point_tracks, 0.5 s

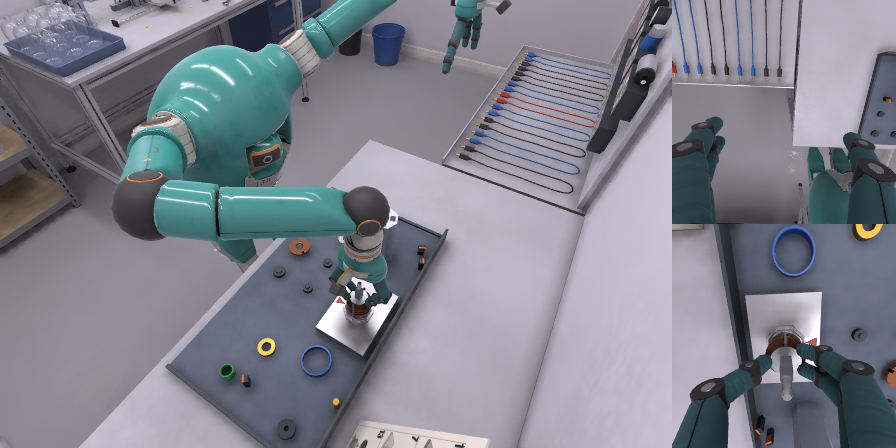R 46 137 722, 2 66 75, -84 -39 37, 26, tips 0 -21 145, 12 21 146, -12 22 146. L 296 -409 911, 2 65 76, -55 64 -54, 126, tips 0 75 145, 12 -74 147, -12 -74 147. Base. Camera 728, -2 -65 -76
0: (361.0, 257.2, 0.632)
1: (369.4, 300.3, 0.714)
2: (348.6, 289.1, 0.731)
3: (0.000, -0.021, 0.145)
4: (0.012, 0.021, 0.146)
5: (-0.012, 0.022, 0.146)
10: (470.4, -2.1, 0.820)
11: (446.0, 65.5, 0.871)
12: (469.0, 41.4, 0.950)
13: (0.000, 0.075, 0.145)
14: (0.012, -0.074, 0.147)
15: (-0.012, -0.074, 0.147)
base: (0.000, 0.000, 0.000)

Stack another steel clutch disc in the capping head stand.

0: (361.1, 257.3, 0.632)
1: (371.0, 301.1, 0.713)
2: (347.1, 288.3, 0.732)
3: (0.000, -0.026, 0.145)
4: (0.012, 0.025, 0.146)
5: (-0.012, 0.026, 0.146)
10: (470.4, -2.1, 0.820)
11: (446.0, 65.6, 0.871)
12: (469.1, 41.4, 0.950)
